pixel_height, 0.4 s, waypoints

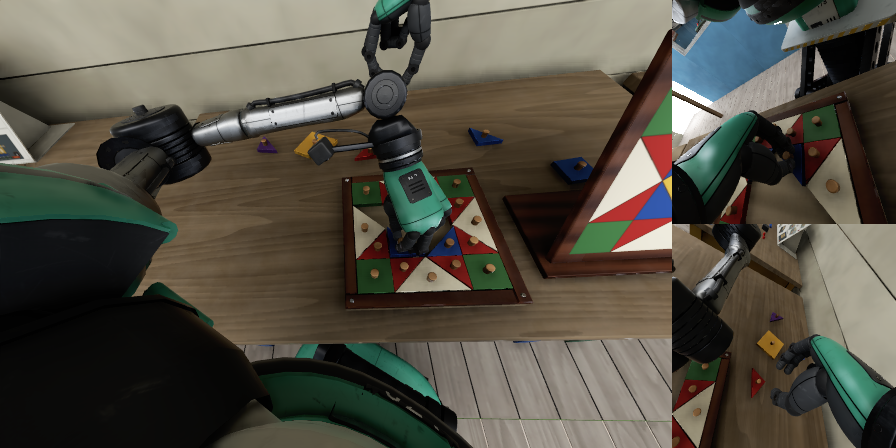R 75 199 412, 1 100 0, -92 1 39, 28, tips 15 25 124, 24 68 125, 6 69 125, -10 40 66, -22 39 60. L 77 354 178, 2 100 -2, -40 3 92, 5, tips 15 -34 124, 24 -54 126, 7 -55 126, -10 -43 57, -22 -41 52. Base. Head 30 48. Camera 402, -9 85 52, 99 11 0

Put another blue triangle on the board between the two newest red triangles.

R392074203t500500500i500501500m500500500r500500500l500500500 L399244040500500501495t500493498i499504499m500504498r500500500l500500500 B500500500
